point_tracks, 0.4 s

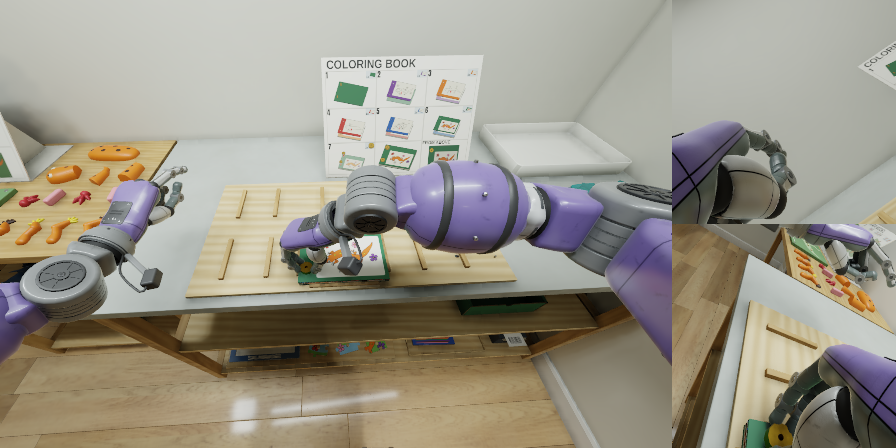R -58 83 475, 0 65 76, -95 -24 21, 16, tips 15 31 124, 24 62 125, 6 62 126, -10 41 58. L -320 -46 492, 3 -14 99, -3 99 14, 0, tips 33 -78 95, 29 -110 121, 5 -40 64, -10 -38 59. Base. Head -3 49. Camera 457, 0 -65 -76
0: (298.1, 225.7, 0.384)
1: (314.0, 267.9, 0.471)
2: (297.0, 262.7, 0.479)
3: (0.015, 0.031, 0.124)
4: (0.024, 0.062, 0.125)
5: (0.006, 0.062, 0.126)
6: (-0.010, 0.041, 0.058)
10: (124.1, 203.6, 0.373)
11: (177.2, 205.1, 0.493)
12: (176.7, 195.2, 0.490)
13: (0.033, -0.078, 0.095)
14: (0.029, -0.110, 0.121)
15: (0.005, -0.040, 0.064)
16: (-0.010, -0.038, 0.059)
base: (0.000, 0.000, 0.000)
head: (-0.060, 0.862)

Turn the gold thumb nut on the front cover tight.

0: (297.3, 225.3, 0.385)
1: (306.2, 269.3, 0.469)
2: (303.3, 260.4, 0.482)
3: (0.017, 0.045, 0.121)
4: (0.023, 0.057, 0.123)
5: (0.006, 0.055, 0.123)
6: (-0.010, 0.042, 0.057)
10: (124.2, 203.7, 0.373)
11: (177.3, 205.1, 0.493)
12: (176.7, 195.2, 0.490)
13: (0.032, -0.078, 0.095)
head: (-0.062, 0.862)
